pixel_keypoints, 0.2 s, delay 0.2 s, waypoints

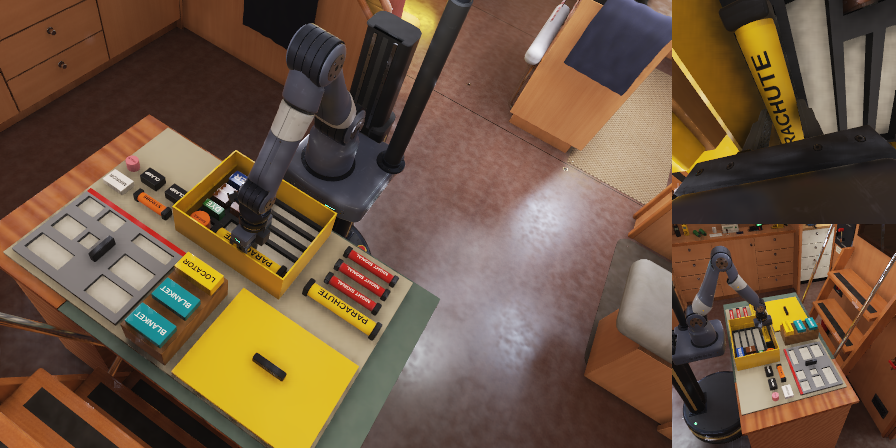R -231 71 1276, -23 61 76, 50 -59 63, 37. Base. Camera 1191, 19 -55 -81

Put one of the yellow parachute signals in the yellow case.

R416499501406549503417532499 B501500500
